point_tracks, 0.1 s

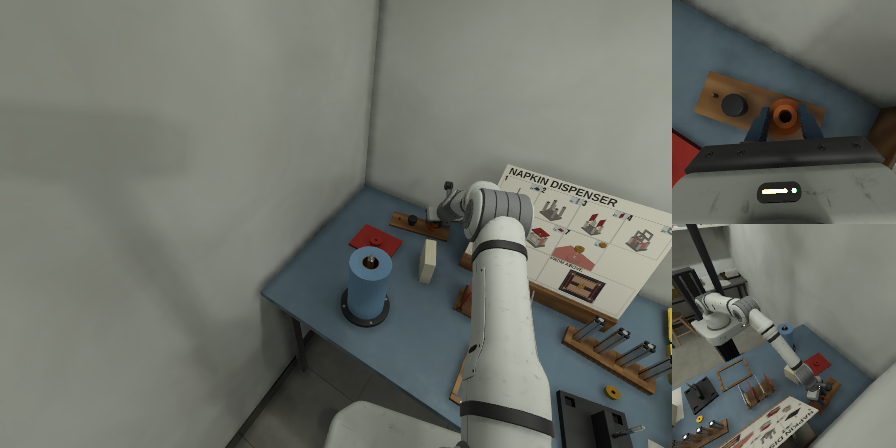R 367 -13 1111, 1 20 98, 100 -1 -1, 41. Base. Camera 829, 0 -70 -71
0: (444.9, 211.7, 0.994)
1: (425.5, 219.5, 1.112)
2: (441.8, 219.4, 1.111)
base: (0.000, 0.000, 0.000)

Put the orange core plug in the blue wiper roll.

0: (444.9, 211.7, 0.994)
1: (427.8, 219.5, 1.112)
2: (439.6, 219.4, 1.111)
